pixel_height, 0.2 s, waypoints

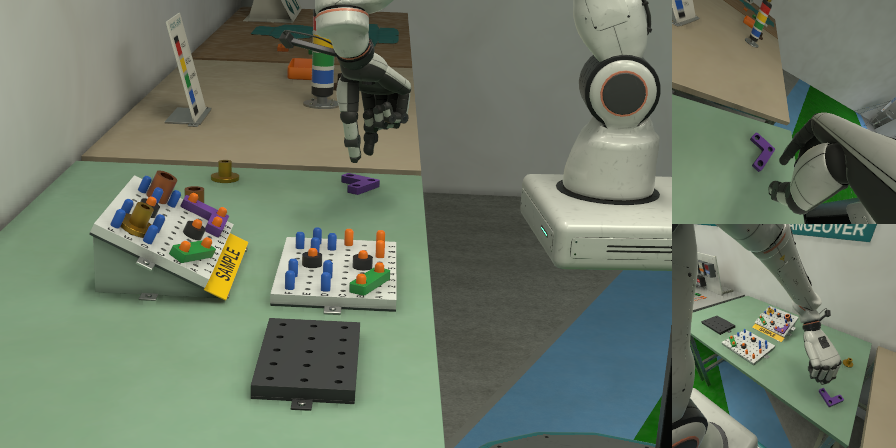R 64 494 1988, 1 100 0, 47 0 88, 18, tips 21 39 177, 22 94 178, 9 62 106, -14 57 94, -30 55 85. Camera 591, 1 31 95, 100 -3 0

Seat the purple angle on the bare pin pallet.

R361149081500506500501t500500500i500501500m500500500r500500500l500500500
